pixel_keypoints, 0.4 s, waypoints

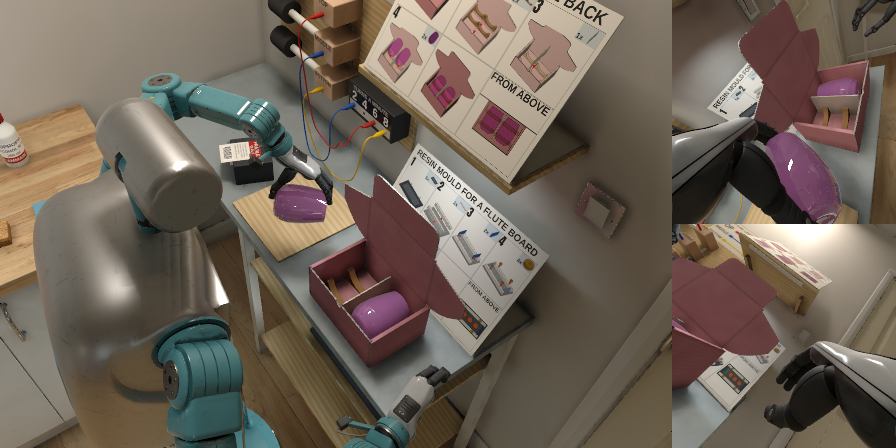R 187 314 1158, 52 2 86, 46 -85 -26, 32, tips 15 23 124, 21 70 125, 4 70 125. L -82 -60 1392, -12 73 68, -99 -8 -10, 96, tips 16 19 119, 21 -114 119, 4 -107 125. Base. Camera 1204, 2 -67 -74

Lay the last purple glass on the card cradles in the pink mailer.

R569760500587757501602721499t500500500i500500500m500500500 L488425443457493437507483455t499494502i499505502m501505501 B500500500
